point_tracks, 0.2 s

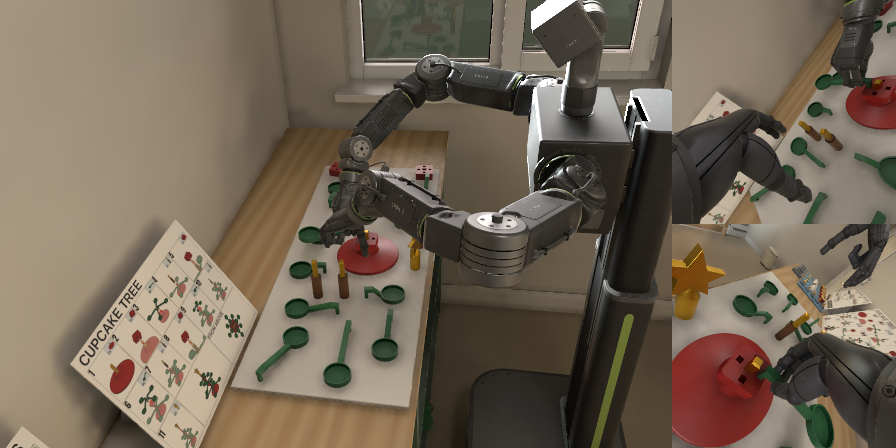R 41 15 1544, 1 83 56, -22 55 -80, 7, tips 13 29 104, 20 48 105, 5 49 105, -8 35 47, -18 35 42. L 23 48 1292, 8 82 57, 84 25 -48, 76, tips 13 5 104, 20 -84 105, 5 -84 105, -9 -34 56, -18 -33 50. Base. Camera 991, -8 -82 -57
0: (351.5, 188.4, 1.476)
1: (352.2, 226.1, 1.555)
2: (350.0, 232.1, 1.533)
3: (0.013, 0.029, 0.104)
4: (0.020, 0.048, 0.105)
5: (0.005, 0.049, 0.105)
6: (-0.008, 0.035, 0.047)
7: (-0.018, 0.035, 0.042)
10: (341.5, 198.2, 1.223)
11: (365.6, 252.0, 1.269)
12: (326.7, 239.9, 1.315)
13: (0.013, 0.005, 0.104)
14: (0.020, -0.084, 0.105)
15: (0.005, -0.084, 0.105)
16: (-0.009, -0.034, 0.056)
17: (-0.018, -0.033, 0.050)
base: (0.000, 0.000, 0.000)

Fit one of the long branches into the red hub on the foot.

0: (351.5, 189.4, 1.478)
1: (351.8, 227.8, 1.554)
2: (350.2, 232.2, 1.537)
3: (0.014, 0.043, 0.099)
4: (0.018, 0.041, 0.102)
5: (0.005, 0.042, 0.102)
10: (341.5, 198.2, 1.223)
11: (365.5, 252.0, 1.269)
12: (326.7, 240.0, 1.315)
16: (-0.009, -0.034, 0.055)
17: (-0.018, -0.033, 0.049)
